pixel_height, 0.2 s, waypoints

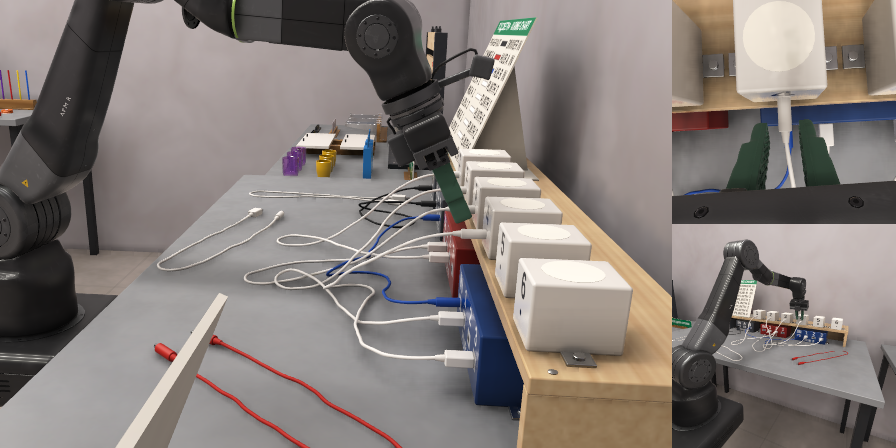R 151 203 761, 44 90 -3, -6 0 -100, 23. Base. Camera 362, 0 28 96, 100 -1 0

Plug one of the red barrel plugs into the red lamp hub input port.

R434200169500482498500 B500500500
